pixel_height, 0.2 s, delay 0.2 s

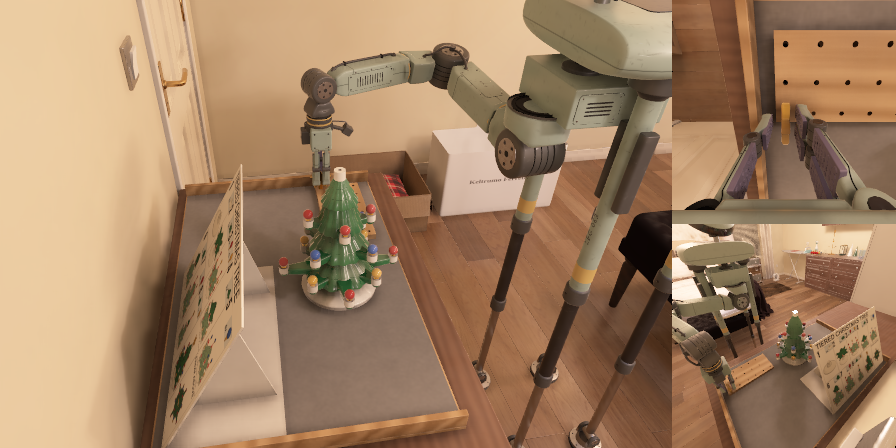R -41 693 1172, 0 100 0, 15 0 -99, 28. Base. Camera 756, 0 59 81, 100 0 0

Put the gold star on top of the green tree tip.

R319174063500501500478 B500500500
